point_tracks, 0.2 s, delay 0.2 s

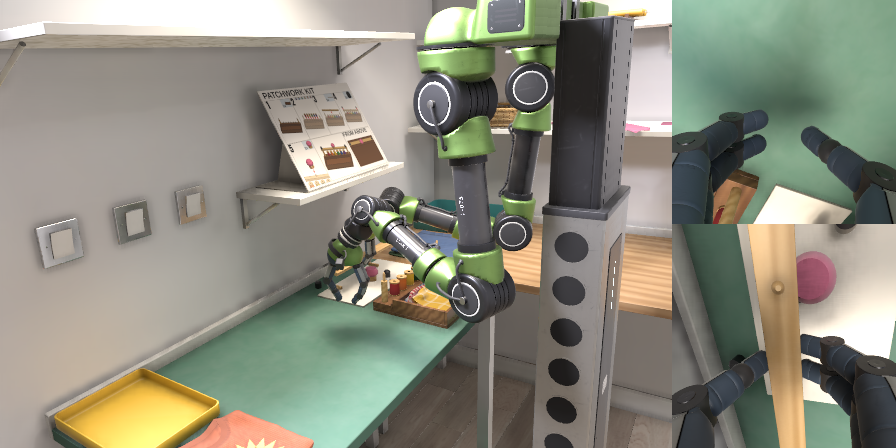R 64 111 1687, -17 88 44, 79 38 -48, 19, tips 0 -18 144, 12 18 146, -12 18 146. L 29 183 1376, 5 96 28, -96 -3 28, 27, tips 0 23 146, 12 -21 147, -12 -22 147. Base. Camera 670, -6 -96 -28
0: (362.6, 224.6, 1.635)
1: (350.3, 255.8, 1.697)
2: (360.5, 261.0, 1.678)
3: (0.000, -0.018, 0.144)
4: (0.012, 0.018, 0.146)
5: (-0.012, 0.018, 0.146)
10: (344.0, 250.2, 1.342)
11: (337.5, 294.1, 1.382)
12: (355.3, 295.2, 1.369)
13: (0.000, 0.023, 0.146)
14: (0.012, -0.021, 0.147)
15: (-0.012, -0.022, 0.147)
base: (0.000, 0.000, 0.000)

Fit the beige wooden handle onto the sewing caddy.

0: (373.6, 220.1, 1.607)
1: (364.2, 254.0, 1.662)
2: (370.8, 256.9, 1.650)
3: (0.000, 0.013, 0.126)
4: (0.012, -0.008, 0.134)
5: (-0.012, -0.010, 0.134)
10: (344.2, 250.2, 1.342)
11: (337.7, 294.0, 1.382)
12: (355.4, 295.2, 1.369)
13: (0.000, 0.023, 0.145)
